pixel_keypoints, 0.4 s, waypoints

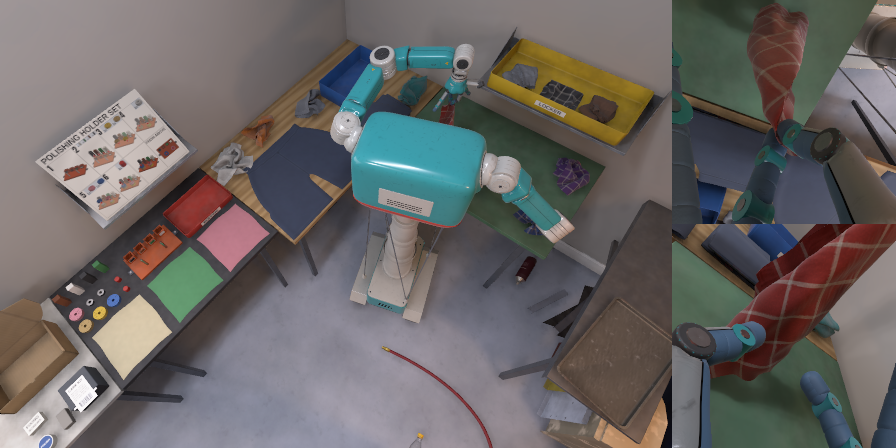R 580 -314 1639, -62 -60 51, 77 -60 24, 36, tips 0 -25 123, 96 0 109, 0 25 123, -96 0 109. L 474 -500 1513, 8 44 89, 47 77 -43, 0, tips 0 3 124, 83 0 119, 0 -5 127, -83 0 119. Base. Camera 2350, -8 -45 -89

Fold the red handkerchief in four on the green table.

R651414500624399499634387501t500499500i500500500m500501500r500500500 L620282499616319499612315498t500486491i502500499m500524486r498500498 B500500500
